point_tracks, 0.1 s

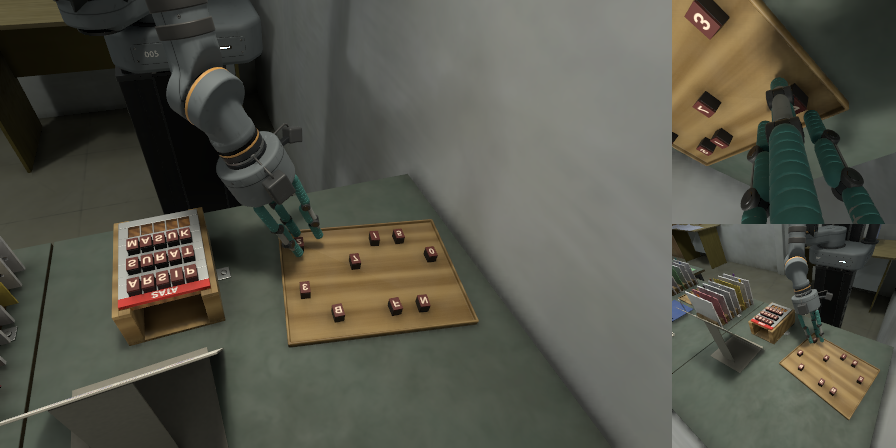R -59 23 717, 34 61 71, -93 34 15, 38. Camera 562, 5 -70 -71
0: (270.4, 189.9, 0.632)
1: (316.9, 230.2, 0.713)
2: (286.4, 241.5, 0.721)

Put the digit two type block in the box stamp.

0: (270.5, 190.4, 0.631)
1: (316.9, 230.4, 0.712)
2: (286.4, 241.6, 0.721)
